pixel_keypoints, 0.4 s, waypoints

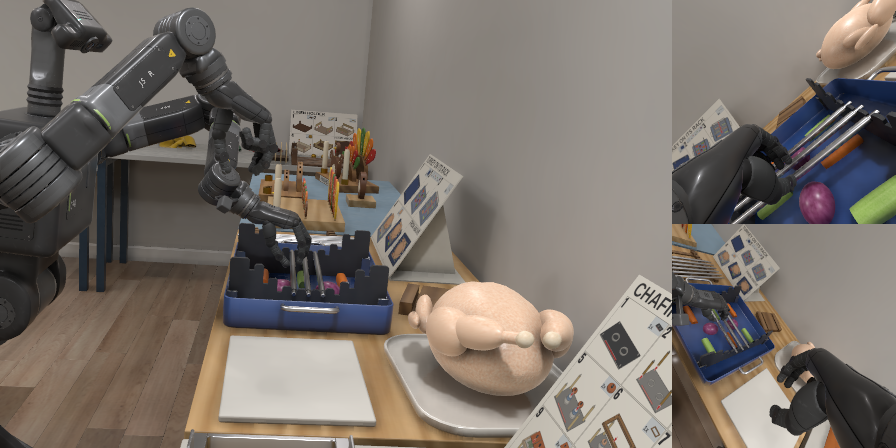R -153 -94 1162, -8 97 21, 87 -4 49, 32, tips 15 23 124, 23 71 125, 7 70 126, -10 40 66, -21 39 60. L -93 75 1543, 26 93 25, -96 26 7, 15, tips 15 -32 124, 21 -61 126, 4 -62 125, -12 -62 122, -28 -64 109. Base. Camera 1349, 8 -97 -21

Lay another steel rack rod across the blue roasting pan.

R408299500390412501418412499t500501500i500500500m500499500l500500500 L445426512449509510468502514t500500500i500500500m500500500r500500500l500500500 B500500500
